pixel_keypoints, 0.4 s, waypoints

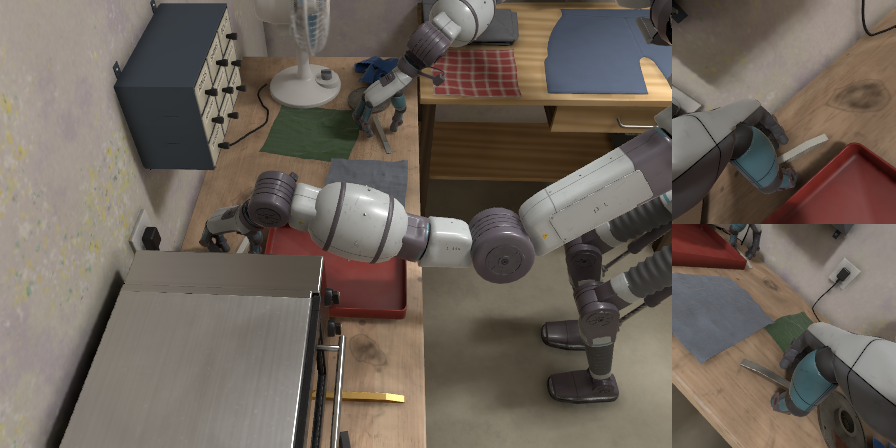R 121 -258 1599, 1 67 74, -98 16 -12, 47, tips 21 24 153, 30 91 154, 6 91 154. L -219 62 1331, 2 67 74, 95 21 -21, 47, tips 21 -24 153, 30 -92 155, 6 -92 154. Base. Camera 1855, -4 -67 -74

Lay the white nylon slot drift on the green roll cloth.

R546301502555355501533359502t500500500i500500500m500501500 L392485500416546499387535501t500500500i500501500m500500500 B500500500
